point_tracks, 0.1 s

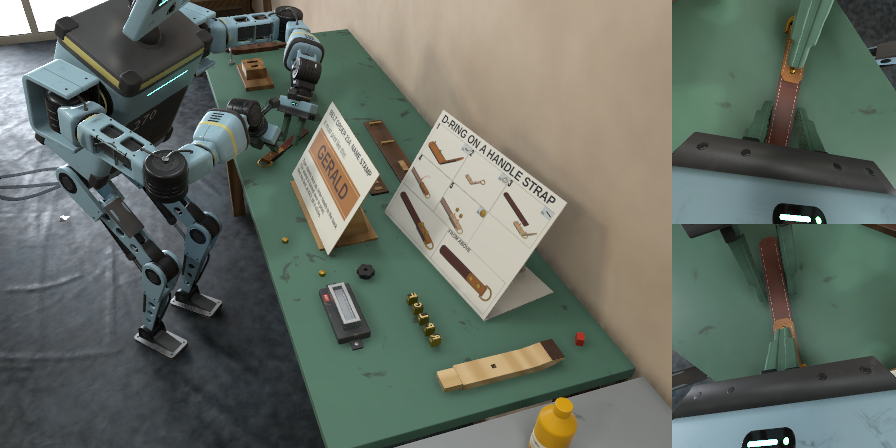R -180 -224 1779, 30 33 90, 86 32 -40, 0. L -141 -256 1835, -27 95 18, -86 -32 40, 34. Base. Camera 967, 0 -78 -63
0: (256.8, 127.2, 1.672)
1: (270.8, 145.7, 1.783)
2: (276.3, 147.5, 1.775)
10: (298.5, 99.5, 1.813)
11: (281.1, 136.1, 1.846)
12: (295.8, 140.8, 1.825)
base: (0.000, 0.000, 0.000)

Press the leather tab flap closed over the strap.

0: (256.8, 127.2, 1.672)
1: (270.8, 145.7, 1.783)
2: (276.3, 147.6, 1.775)
10: (298.5, 99.4, 1.813)
11: (279.2, 135.4, 1.849)
12: (297.7, 141.4, 1.822)
